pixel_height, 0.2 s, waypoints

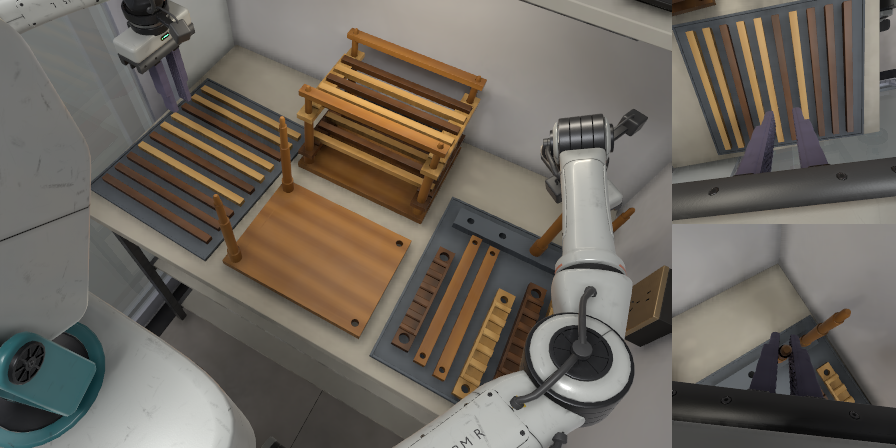R 446 664 435, 46 87 18, 36 0 -93, 13. L -279 657 660, 0 100 0, -54 0 -84, 25. Base. Camera 846, 3 86 51, 100 -4 0

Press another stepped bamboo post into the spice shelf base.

R577206183500500500487
